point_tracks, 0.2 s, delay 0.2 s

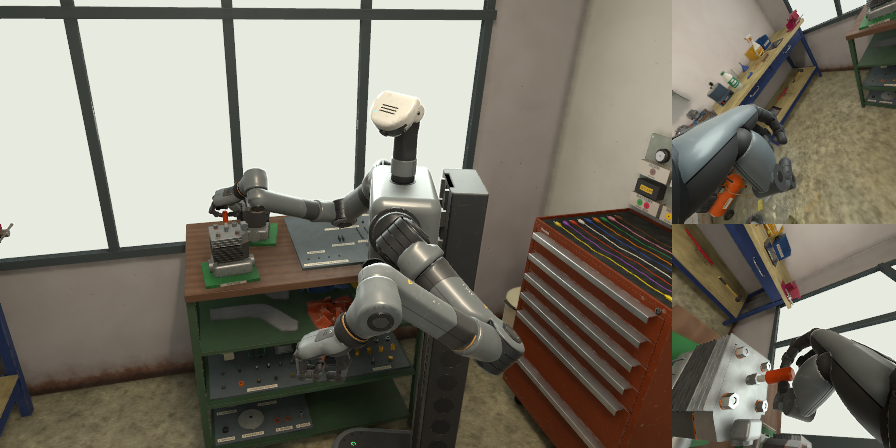R -385 -30 1754, -13 56 82, -99 -16 -4, 5, tips 17 31 107, 25 58 109, 6 45 63, -14 43 57. L -30 291 955, -2 90 43, 97 12 -22, 10, tips 18 -28 107, 26 -65 109, 6 -44 75, -13 -40 67. Camera 957, 2 -90 -43
0: (222.0, 193.1, 1.655)
1: (227.5, 214.8, 1.754)
2: (220.5, 213.6, 1.753)
3: (0.017, 0.031, 0.107)
4: (0.025, 0.058, 0.109)
5: (0.006, 0.045, 0.063)
6: (-0.014, 0.043, 0.057)
10: (319.5, 325.2, 0.904)
11: (326.9, 378.8, 0.952)
12: (311.6, 375.7, 0.959)
13: (0.018, -0.028, 0.107)
14: (0.026, -0.065, 0.109)
15: (0.006, -0.044, 0.075)
16: (-0.013, -0.040, 0.067)

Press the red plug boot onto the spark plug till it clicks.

0: (222.5, 196.5, 1.661)
1: (227.3, 217.8, 1.759)
2: (221.6, 216.9, 1.759)
3: (0.021, 0.050, 0.098)
4: (0.023, 0.040, 0.098)
5: (0.006, 0.045, 0.064)
6: (-0.013, 0.043, 0.057)
10: (319.5, 325.2, 0.904)
11: (326.9, 378.7, 0.952)
12: (311.5, 375.7, 0.959)
13: (0.018, -0.028, 0.108)
14: (0.025, -0.065, 0.109)
15: (0.006, -0.044, 0.074)
